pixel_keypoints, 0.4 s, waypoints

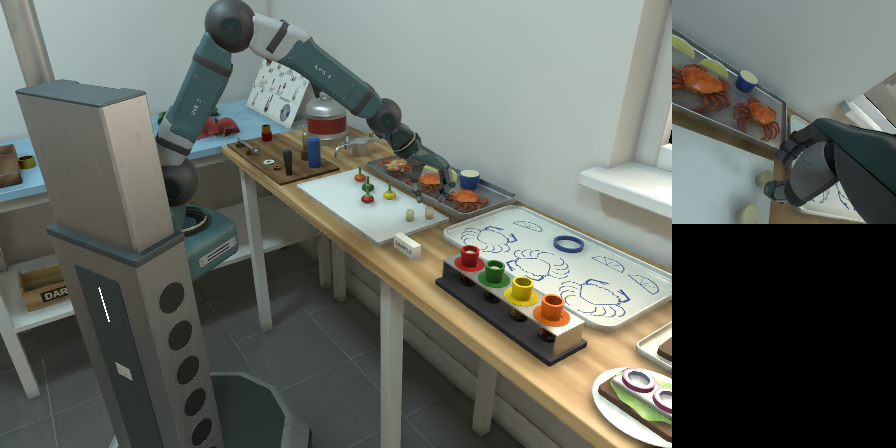R 221 -66 1258, 5 88 47, 99 -11 11, 31, tips 15 24 125, 24 70 126, 7 70 126. Base. Camera 605, -4 -88 -46

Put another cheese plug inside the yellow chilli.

R593403511586475512597472510t500511500i500489500m499489500 B500500500
